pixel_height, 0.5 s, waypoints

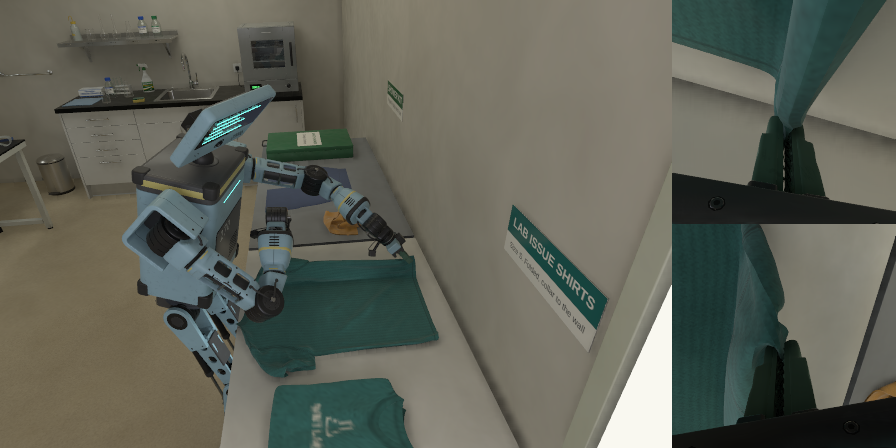R -237 885 1341, -8 92 39, -44 -38 82, 3. L 256 966 1382, 65 76 -3, -6 9 99, 4. Base. Camera 1042, -2 50 87, 100 3 0

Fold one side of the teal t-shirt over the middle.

R279258155486535512499 L409261075497501499502 B500500500
